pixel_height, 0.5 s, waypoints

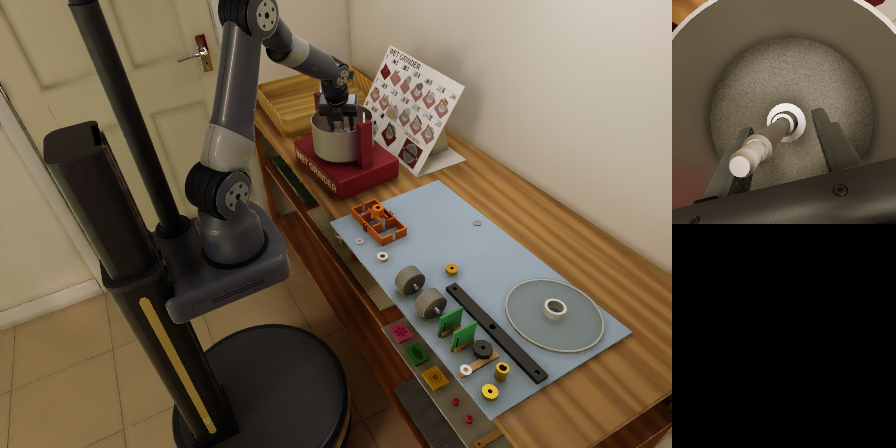R -30 681 1257, 6 93 37, 99 0 -16, 50. Base. Camera 841, -5 65 76, 100 7 0

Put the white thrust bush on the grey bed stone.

R336118226502499500501 B500500500
